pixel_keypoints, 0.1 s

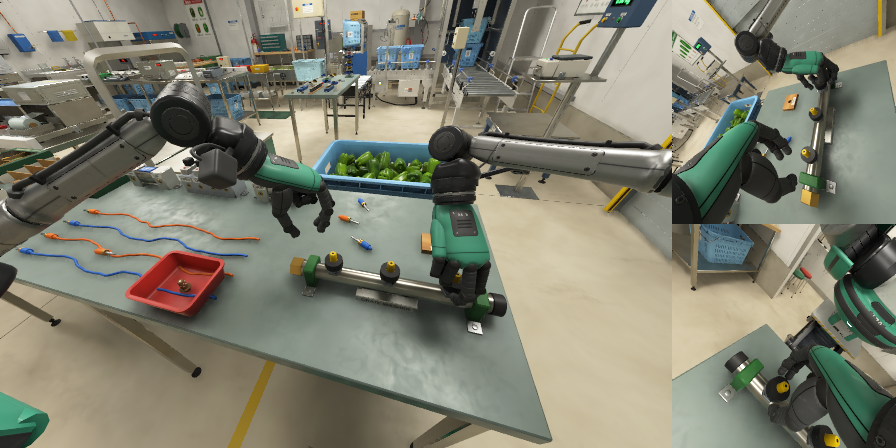R 204 97 391, 6 75 65, -2 66 -76, 44, tips 15 17 124, 24 76 125, 6 76 125, -10 40 66, -21 39 59. L -49 5 387, 5 75 66, -91 31 -28, 28, tips 15 -25 124, 24 -68 125, 6 -68 125, -10 -40 66, -21 -39 60. Base. Head 15 29. Camera 425, -6 -75 -65

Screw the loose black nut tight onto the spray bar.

R640504497607566480626596520t500511500i500489500m500489500r500500500l500500500 L458406498457509499483496499t500500500r500500500l500500500 B500500500 E500500
